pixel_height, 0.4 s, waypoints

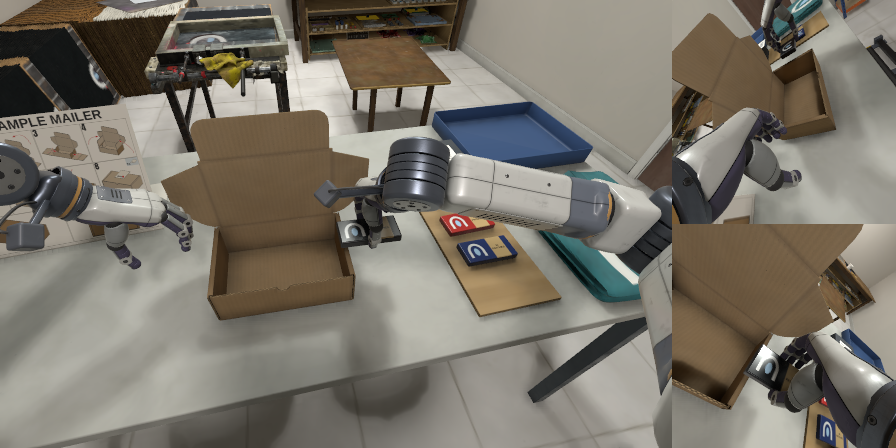R 58 429 403, 0 100 1, -20 0 98, 50, tips 15 15 124, 21 81 125, 4 80 126, -12 80 121, -27 77 109. L -289 420 341, 0 100 0, -85 0 -52, 62, tips 15 -8 124, 21 -85 125, 4 -86 125, -13 -86 121, -28 -88 109. Base. Head -12 46. Camera 553, 0 72 69, 100 0 0

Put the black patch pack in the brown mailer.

R277234112500500500485t499511499i500495500m500496499r500499501l500500500 L159251133500500500500t500500500i500500500m500500500r500500500l500501500 B500500500
